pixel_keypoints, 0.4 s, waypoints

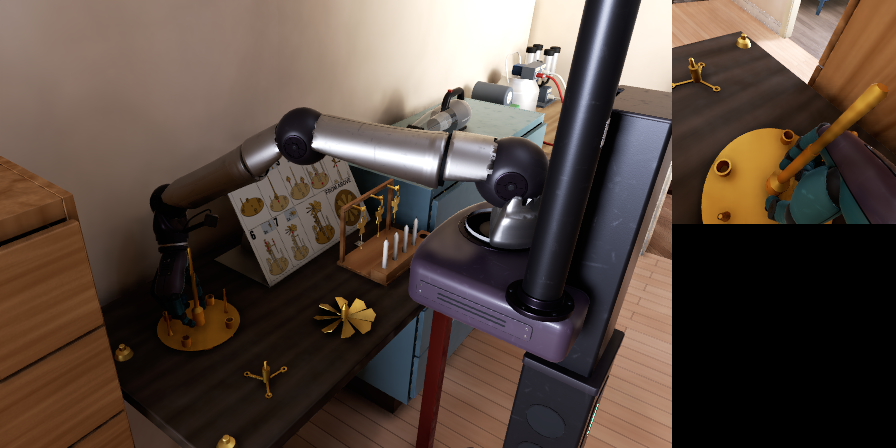R -292 186 1114, 32 79 52, -27 60 -75, 19, tips 15 23 124, 15 71 125, 7 43 74, -10 40 66, -21 39 59. Base. Camera 740, 2 -87 -49

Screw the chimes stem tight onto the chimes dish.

R332568500363624498357640502t500504500i500496500m500500500r500500500l500500500 B500500500
